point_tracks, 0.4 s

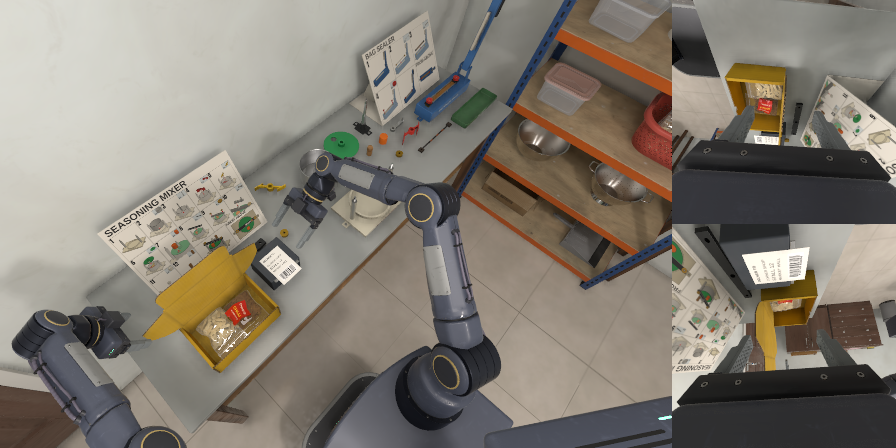R -135 26 1036, -55 79 27, 73 61 -31, 88. L -478 252 870, 21 24 95, -73 -61 32, 80. Base. Camera 1151, 4 -49 -87
0: (309.8, 197.9, 1.003)
1: (274.3, 220.6, 1.053)
2: (300.6, 244.4, 1.018)
10: (90.9, 331.4, 0.757)
11: (122.1, 314.7, 0.886)
12: (145.5, 344.2, 0.855)
base: (0.000, 0.000, 0.000)

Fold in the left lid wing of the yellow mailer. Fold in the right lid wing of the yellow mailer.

0: (286.8, 201.6, 1.023)
1: (259.0, 229.5, 1.062)
2: (271.6, 241.2, 1.045)
10: (103.3, 330.8, 0.787)
11: (136.6, 321.4, 0.909)
12: (149.1, 336.9, 0.892)
